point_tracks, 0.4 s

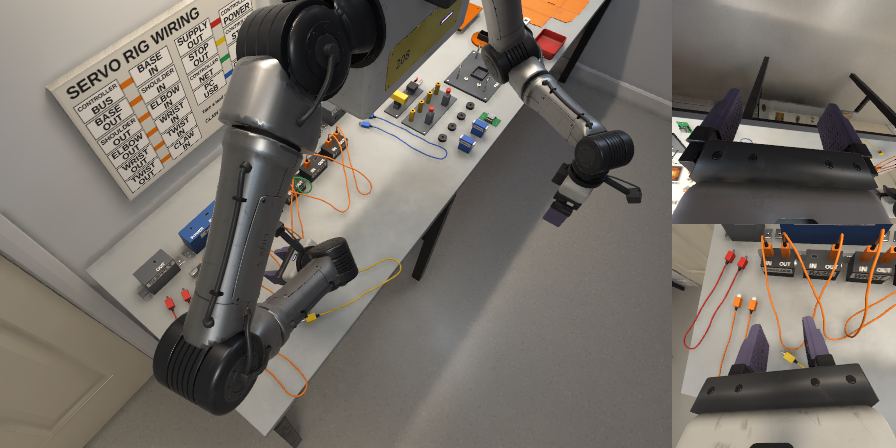R -122 90 931, -69 12 72, 36 -80 48, 44. L 506 -47 978, 0 51 86, -61 68 -40, 94. Base. Camera 1760, 0 -51 -86
0: (314.4, 262.6, 0.845)
1: (270.8, 278.5, 0.916)
2: (283.6, 252.9, 0.947)
10: (588.6, 168.5, 0.875)
11: (551.4, 219.2, 0.955)
12: (572.1, 185.5, 1.001)
base: (0.000, 0.000, 0.000)

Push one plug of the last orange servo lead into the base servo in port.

0: (258.7, 288.7, 0.825)
1: (221.3, 292.8, 0.907)
2: (241.7, 269.5, 0.934)
10: (588.4, 168.8, 0.875)
11: (551.2, 219.4, 0.955)
12: (572.0, 185.7, 1.001)
